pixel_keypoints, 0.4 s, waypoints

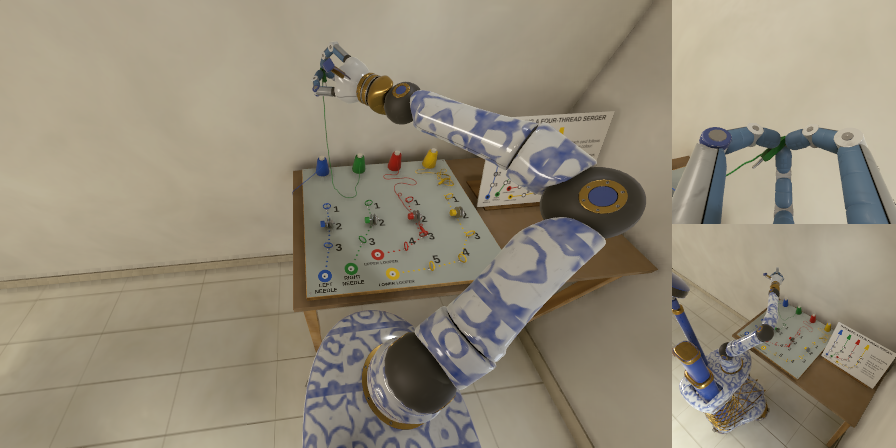R -35 -377 591, -66 -58 48, 67 -74 4, 9, tips 0 -13 132, 9 5 131, -12 6 132. Base. Head -6 51. Camera 1430, 0 -62 -78

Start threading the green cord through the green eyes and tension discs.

R515256439475270472479258472t500501499i500500500m502498498 B500500500 E501500
